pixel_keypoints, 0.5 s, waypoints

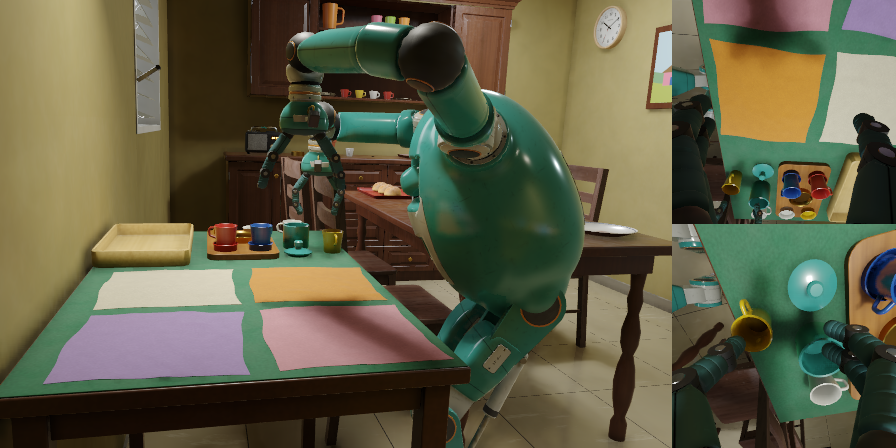R -49 -39 1420, -5 98 18, -100 -4 -5, 72, tips 0 -45 145, 12 44 147, -12 44 146. L -64 -81 1045, -4 98 17, -97 0 -24, 126, tips 0 75 145, 12 -74 147, -12 -74 147. Base. Camera 1105, 4 -98 -17

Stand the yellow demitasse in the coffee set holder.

R498414512514483521478484503t500500500i500500500m500500500 L468339500 B500500500
